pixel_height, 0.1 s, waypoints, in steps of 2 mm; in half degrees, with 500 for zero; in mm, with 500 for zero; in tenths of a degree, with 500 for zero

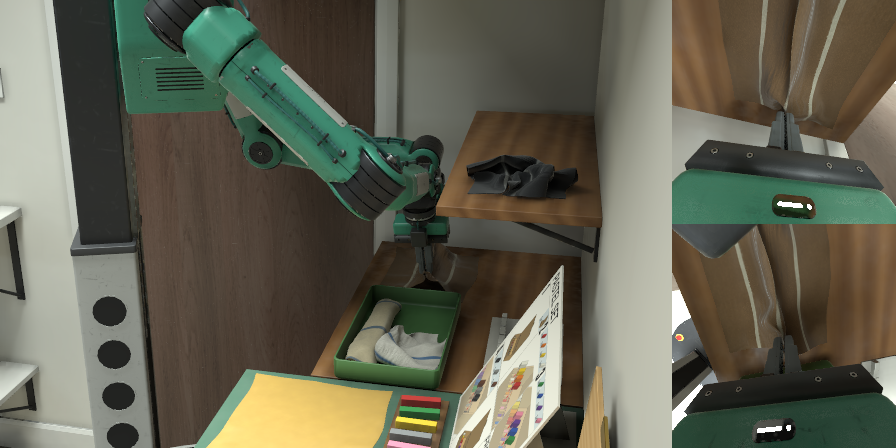R 184 768 1772, 13 98 15, 96 -9 -25, 4. L 225 768 1967, 15 97 18, -96 10 24, 2. Base. Camera 1629, 0 35 94, 100 1 0

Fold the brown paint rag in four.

R426254446499501498501 L436221446500500498501 B500500500
